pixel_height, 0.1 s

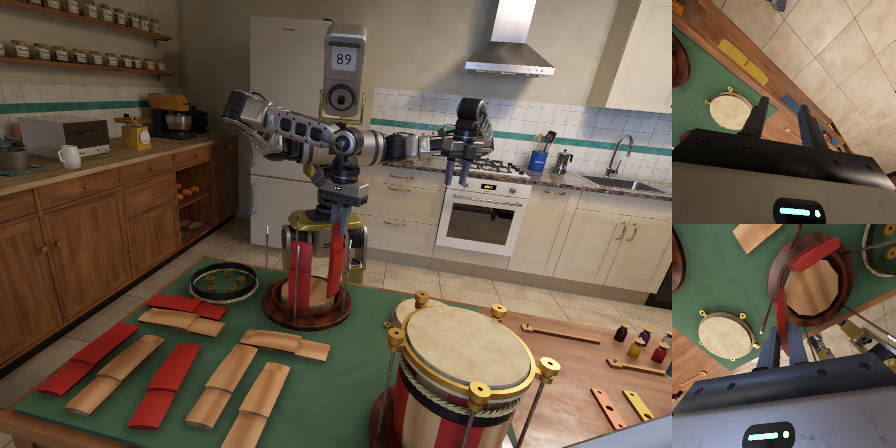R 35 319 798, 0 100 0, -86 0 50, 12. L 385 235 1053, 0 100 0, 95 0 33, 41. Base. Camera 572, 3 36 93, 100 -8 0

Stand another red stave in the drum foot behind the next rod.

R338233238500500500488 L454180337500500500500 B500500500
